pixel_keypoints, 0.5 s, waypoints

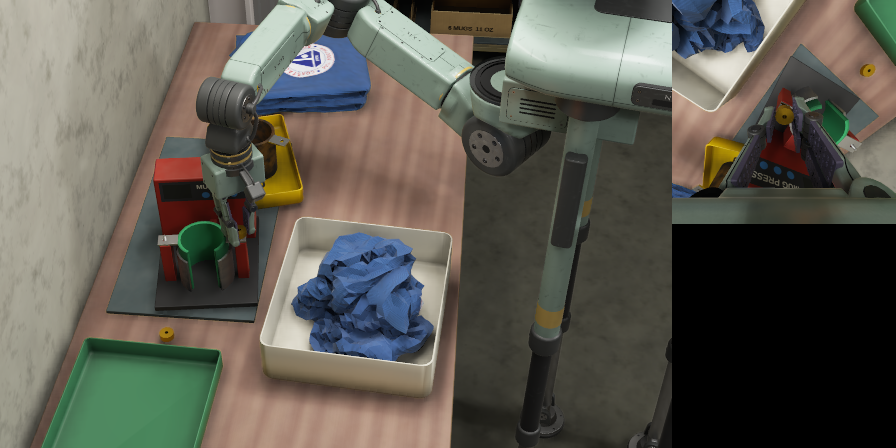R -155 4 1798, 2 73 68, -86 36 -36, 21. Base. Camera 1354, -2 -73 -68

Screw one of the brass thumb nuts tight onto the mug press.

R397417500411509491395495509 B500500500
